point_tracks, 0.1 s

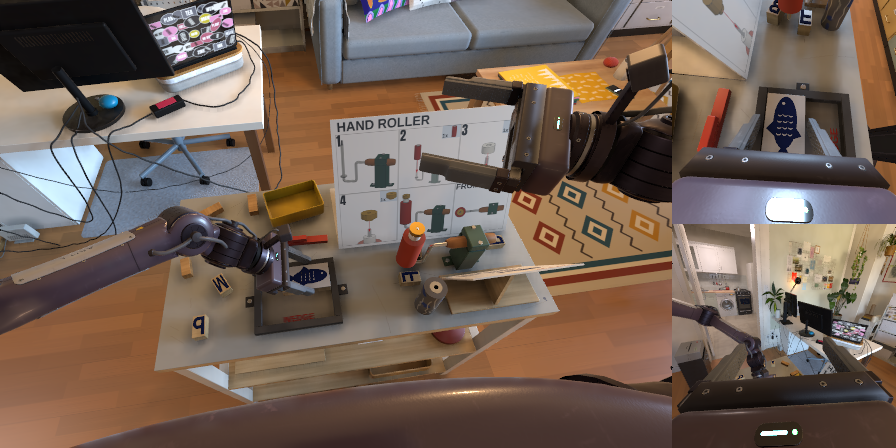R 122 -114 369, -93 -25 26, 34 -85 41, 110. L -66 112 718, 63 36 69, 14 82 -55, 67. Base. Head -8 56. Camera 692, 0 -56 -83
0: (560.3, 141.9, 0.338)
1: (429.7, 166.3, 0.342)
2: (453.7, 83.3, 0.396)
10: (262.3, 258.4, 0.635)
11: (306.7, 292.6, 0.694)
12: (303.3, 256.6, 0.742)
base: (0.000, 0.000, 0.000)
head: (-0.140, 0.976)

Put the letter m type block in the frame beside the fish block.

0: (560.6, 142.1, 0.338)
1: (429.7, 166.6, 0.342)
2: (453.7, 83.4, 0.395)
10: (261.5, 257.2, 0.631)
11: (306.4, 292.7, 0.688)
12: (302.8, 254.5, 0.739)
